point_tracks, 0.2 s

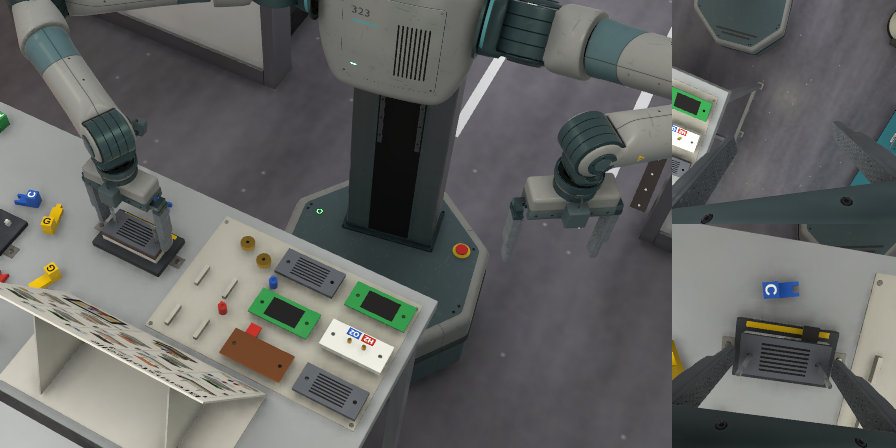R -372 8 1677, -2 58 81, 88 39 -26, 128. L 340 41 1439, -2 58 81, 100 -5 6, 128. Base. Camera 2279, 2 -58 -81
0: (122.9, 187.6, 1.580)
1: (101.2, 211.8, 1.696)
2: (167.4, 243.1, 1.658)
10: (566.2, 203.9, 1.341)
11: (594.6, 246.6, 1.444)
12: (503.0, 251.6, 1.434)
base: (0.000, 0.000, 0.000)

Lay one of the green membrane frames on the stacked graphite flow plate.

0: (118.9, 168.2, 1.534)
1: (96.9, 194.5, 1.651)
2: (164.9, 226.3, 1.613)
10: (566.4, 203.8, 1.341)
11: (594.6, 246.6, 1.444)
12: (503.1, 251.5, 1.434)
